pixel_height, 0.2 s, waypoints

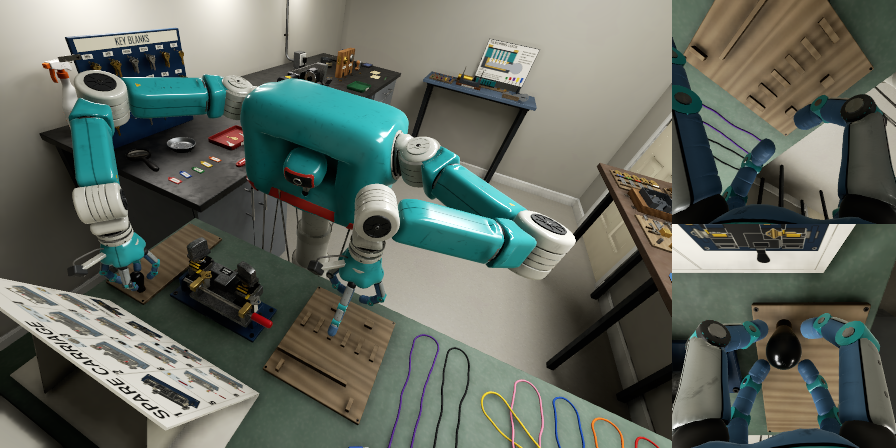R -385 604 458, 1 100 0, -33 0 94, 41, tips 0 -27 123, 28 0 123, 0 28 123, -28 0 123. L 100 492 370, 0 100 0, -90 0 44, 27, tips 0 20 111, 95 0 110, 0 -20 111, -96 0 109. Base. Camera 661, 9 64 76, 99 -14 0

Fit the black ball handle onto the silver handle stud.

R134276057500500500492t500503500i497500500m500497500r504500500 L351296170500500500499t500500500i502500499m500500500r500500501
